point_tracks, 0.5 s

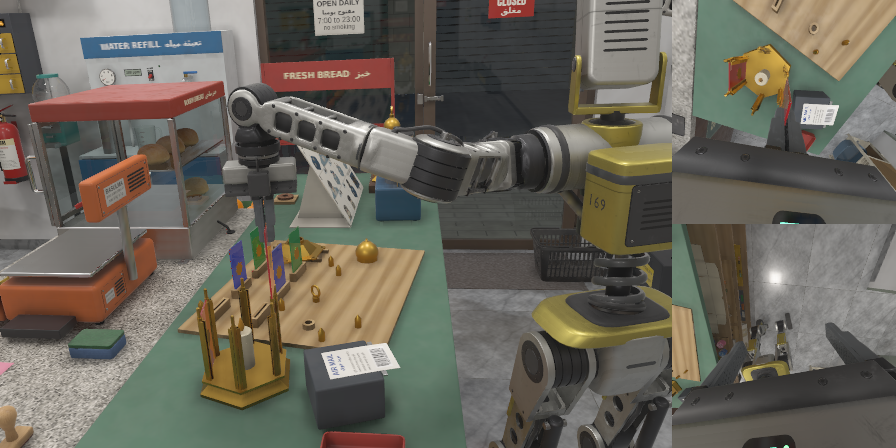R 660 -345 1398, 5 94 34, 98 -11 16, 110. L -113 16 926, 6 94 34, 100 -7 2, 2. Base. Camera 603, -5 -94 -34
0: (607.3, 32.6, 1.357)
1: (577.6, 85.5, 1.388)
2: (625.3, 81.9, 1.408)
10: (258.4, 161.2, 0.885)
11: (272.6, 232.1, 0.926)
12: (259.2, 233.0, 0.926)
base: (0.000, 0.000, 0.000)

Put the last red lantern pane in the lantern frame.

0: (607.4, 32.6, 1.357)
1: (577.7, 85.5, 1.388)
2: (625.4, 81.9, 1.408)
10: (260.3, 170.5, 0.890)
11: (272.9, 240.7, 0.932)
12: (260.7, 241.5, 0.931)
